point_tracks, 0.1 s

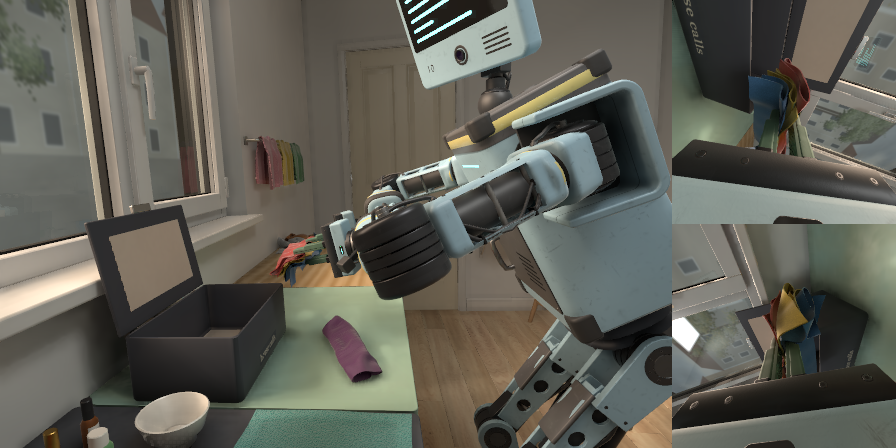R -62 51 1015, -96 27 -8, 26 96 12, 7. L -75 70 876, -90 21 39, -27 -96 -10, 14. Base. Camera 389, -5 -99 -14
0: (355.7, 230.5, 1.025)
1: (308.8, 238.2, 1.013)
2: (311.7, 248.4, 1.017)
10: (350.6, 244.9, 0.829)
11: (298.3, 247.7, 0.874)
12: (302.6, 262.7, 0.878)
base: (0.000, 0.000, 0.000)

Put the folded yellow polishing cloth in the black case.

0: (355.7, 230.4, 1.025)
1: (308.9, 238.3, 1.013)
2: (311.7, 248.2, 1.017)
10: (350.7, 244.8, 0.829)
11: (298.5, 248.2, 0.874)
12: (302.5, 262.0, 0.878)
base: (0.004, 0.008, 0.001)
